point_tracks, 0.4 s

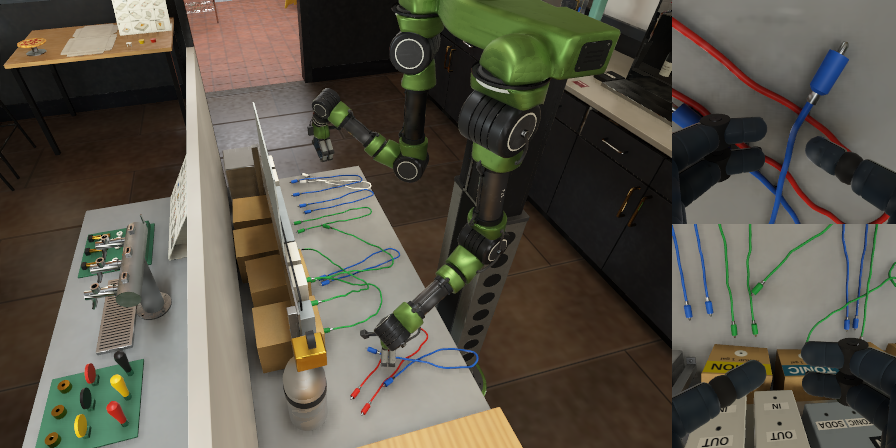R -49 -240 1600, 6 85 52, 43 45 -78, 23, tips 0 -21 130, 12 20 130, -12 19 130. L 158 406 1341, 2 75 66, 8 -66 75, 26, tips 0 23 130, 12 -20 131, -12 -20 131. Base. Camera 1229, -2 -75 -66
0: (319.1, 126.8, 1.537)
1: (319.4, 156.3, 1.617)
2: (324.2, 160.1, 1.583)
3: (0.000, -0.021, 0.130)
4: (0.012, 0.020, 0.130)
5: (-0.012, 0.019, 0.130)
10: (388.5, 331.3, 1.262)
11: (386.0, 347.5, 1.358)
12: (386.1, 360.6, 1.324)
13: (0.000, 0.023, 0.130)
14: (0.012, -0.020, 0.131)
15: (-0.012, -0.020, 0.131)
base: (0.000, 0.000, 0.000)

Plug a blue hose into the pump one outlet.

0: (319.2, 126.8, 1.537)
1: (319.5, 156.3, 1.617)
2: (324.2, 160.1, 1.583)
10: (388.7, 329.9, 1.256)
11: (386.3, 346.6, 1.352)
12: (386.4, 358.9, 1.319)
13: (0.000, 0.020, 0.130)
14: (0.012, -0.019, 0.131)
15: (-0.012, -0.019, 0.131)
